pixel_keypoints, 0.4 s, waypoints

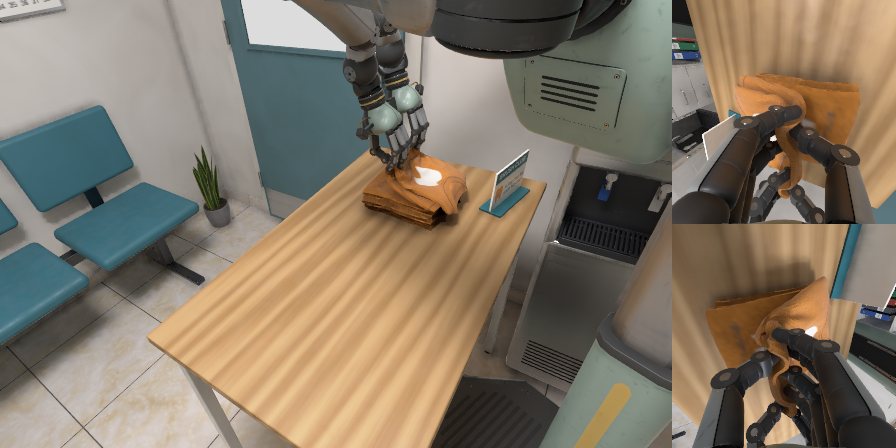R 199 -207 1002, 32 88 36, 74 1 -68, 3, tips 0 -12 143, 23 -4 144, 0 9 148, -23 -7 143. L 145 -150 941, 40 81 43, -72 -1 69, 3, tips 0 13 142, 23 10 142, 0 -7 149, -23 2 145. Base. Camera 618, -8 -79 -61

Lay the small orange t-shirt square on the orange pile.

R559316517568385514572383519t500519490i500494497m500482492r500495496 L536344517551411514555411520t500482491i500501499m500520490r500508496 B500500500
